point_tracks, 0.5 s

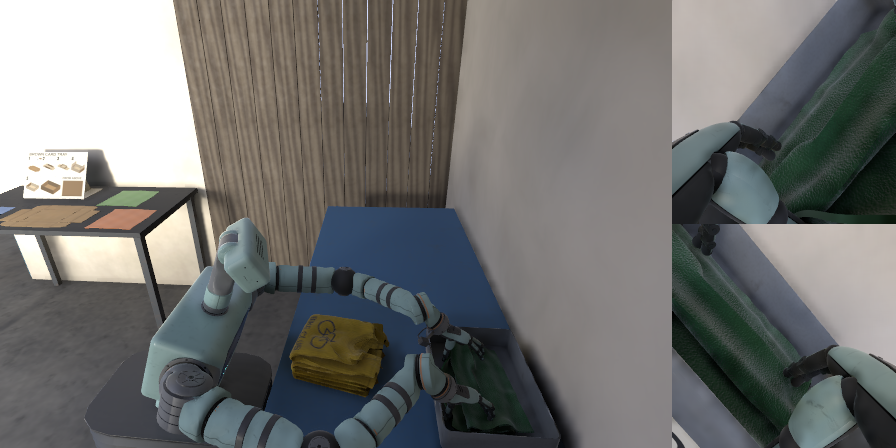R 322 467 937, 21 89 39, 98 -18 -11, 81, tips 13 -14 102, 18 88 105, 4 88 105. L 362 384 1104, 22 89 39, -96 13 23, 81, tips 13 10 103, 17 -93 102, 4 -90 104. Base. Camera 848, -2 -91 -42
0: (463.6, 378.7, 0.890)
1: (446.5, 417.5, 0.943)
2: (488.4, 412.4, 0.932)
3: (0.013, -0.014, 0.102)
4: (0.018, 0.088, 0.105)
5: (0.004, 0.088, 0.105)
10: (457.4, 323.7, 1.057)
11: (443.1, 357.6, 1.116)
12: (479.7, 356.0, 1.092)
13: (0.013, 0.010, 0.103)
14: (0.017, -0.093, 0.102)
15: (0.004, -0.090, 0.104)
base: (0.000, 0.000, 0.000)

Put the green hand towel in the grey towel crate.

0: (464.6, 378.2, 0.889)
1: (458.0, 415.8, 0.939)
2: (478.8, 413.2, 0.933)
3: (0.014, 0.026, 0.106)
4: (0.017, 0.062, 0.108)
5: (0.004, 0.073, 0.106)
10: (457.7, 323.2, 1.055)
11: (443.5, 357.2, 1.114)
12: (480.0, 355.5, 1.091)
13: (0.013, 0.008, 0.104)
14: (0.018, -0.086, 0.105)
15: (0.004, -0.087, 0.105)
